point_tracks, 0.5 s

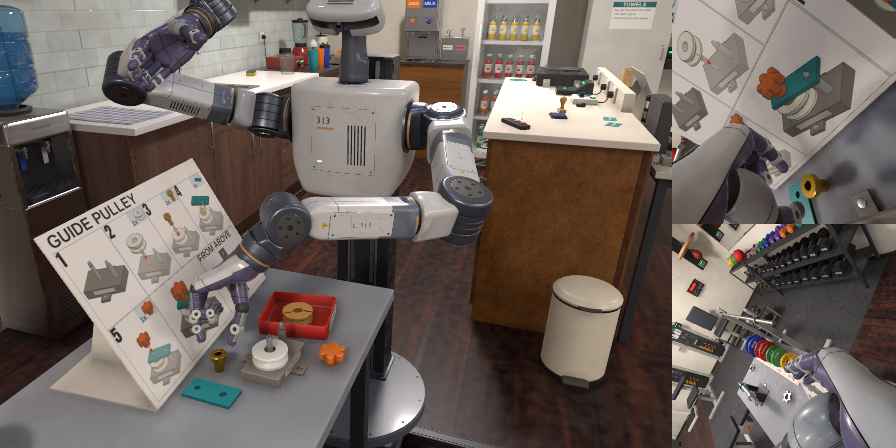R -271 -275 833, 33 54 -77, -89 44 -7, 96, tips 15 -12 123, 21 106 124, 4 106 125, -13 107 122, -28 104 102. L -192 179 830, -7 100 0, 99 7 -16, 21, tips 15 -22 124, 15 -72 125, 6 -43 74, -10 -40 66, -22 -39 60. Camera 553, 0 -92 -39
0: (161.6, 33.1, 0.926)
1: (199.6, 37.5, 0.837)
2: (133.7, 67.7, 0.829)
3: (0.015, -0.012, 0.123)
4: (0.021, 0.106, 0.124)
5: (0.004, 0.106, 0.125)
6: (-0.013, 0.107, 0.122)
7: (-0.028, 0.104, 0.102)
10: (220.2, 260.2, 0.830)
11: (227.3, 336.1, 0.827)
12: (203.1, 333.5, 0.833)
13: (0.015, -0.022, 0.124)
14: (0.015, -0.072, 0.125)
15: (0.006, -0.043, 0.074)
16: (-0.010, -0.040, 0.066)
17: (-0.022, -0.039, 0.060)

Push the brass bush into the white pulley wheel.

0: (161.4, 33.1, 0.926)
1: (199.4, 37.5, 0.837)
2: (133.5, 67.7, 0.829)
10: (222.5, 276.5, 0.841)
11: (229.7, 351.4, 0.838)
12: (205.4, 348.6, 0.845)
13: (0.015, -0.021, 0.124)
